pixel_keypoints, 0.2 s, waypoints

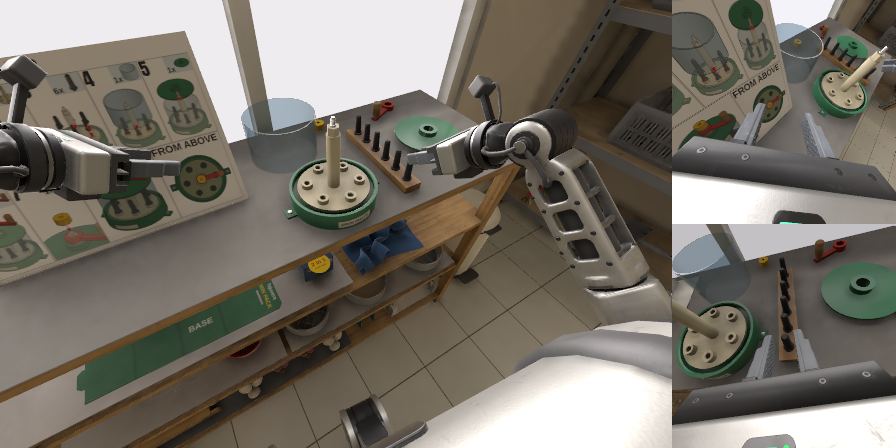R 162 -131 545, -46 -11 88, 83 -42 37, 28. L -266 -91 421, 38 -17 91, 89 35 -31, 52. Base. Head -23 49. Camera 414, 0 -65 -76

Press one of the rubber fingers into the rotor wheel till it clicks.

R636387493573403500592391497 L216403500 B500500500
